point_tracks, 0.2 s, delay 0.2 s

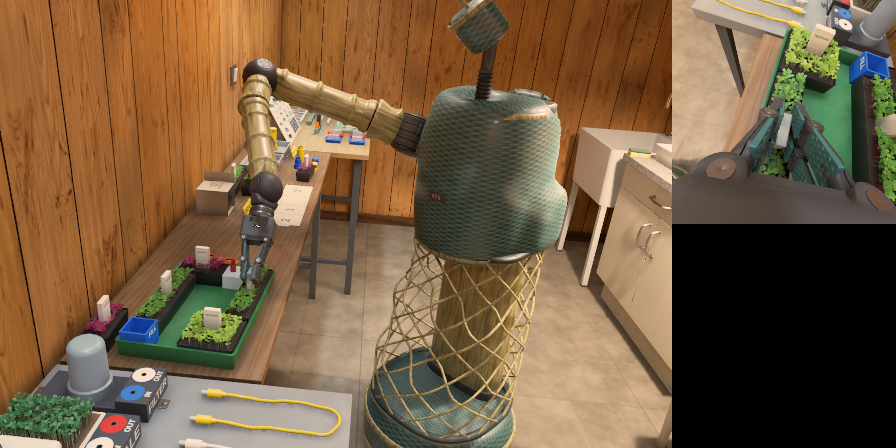R -211 125 1350, -13 93 -34, -99 -11 9, 12. Base. Camera 1575, 6 -92 -39
0: (257.8, 228.1, 1.391)
1: (255.4, 274.7, 1.349)
2: (242.7, 273.2, 1.352)
base: (0.000, 0.000, 0.000)

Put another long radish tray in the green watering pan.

0: (258.0, 227.8, 1.391)
1: (259.3, 274.8, 1.348)
2: (239.2, 272.4, 1.352)
